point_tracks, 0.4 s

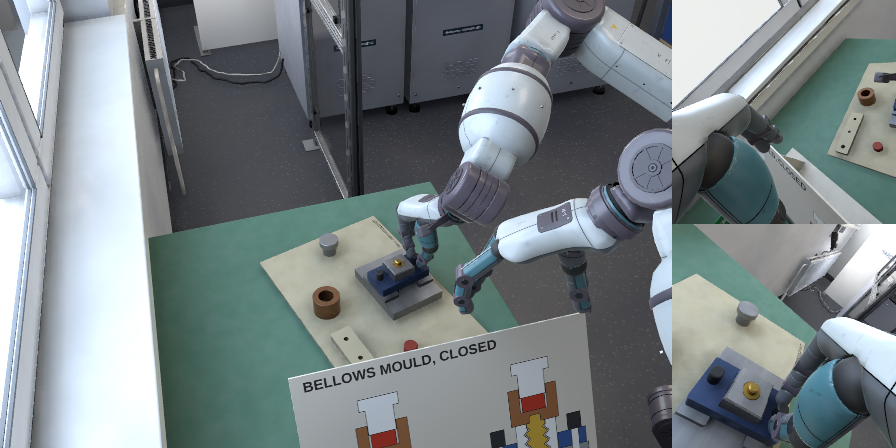R 156 58 1335, 2 75 66, -49 -57 66, 3, tips 21 41 153, 24 72 155, 9 56 79. L 240 93 879, 4 76 65, 99 6 -13, 119, tips 21 14 152, 30 -130 154, 6 -130 154. Camera 998, -4 -76 -65
0: (419.2, 205.4, 1.255)
1: (419.0, 256.5, 1.327)
2: (412.2, 249.3, 1.342)
3: (0.021, 0.041, 0.153)
4: (0.024, 0.072, 0.155)
5: (0.009, 0.056, 0.079)
10: (537.4, 225.2, 0.801)
11: (579.9, 300.4, 0.870)
12: (467.8, 292.3, 0.888)
13: (0.021, 0.014, 0.152)
14: (0.030, -0.130, 0.154)
15: (0.006, -0.130, 0.154)

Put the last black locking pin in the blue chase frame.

0: (419.1, 205.4, 1.255)
1: (419.3, 256.9, 1.326)
2: (411.8, 249.0, 1.343)
3: (0.021, 0.038, 0.153)
4: (0.024, 0.074, 0.155)
10: (537.3, 225.2, 0.801)
11: (579.8, 300.4, 0.870)
12: (467.8, 292.3, 0.889)
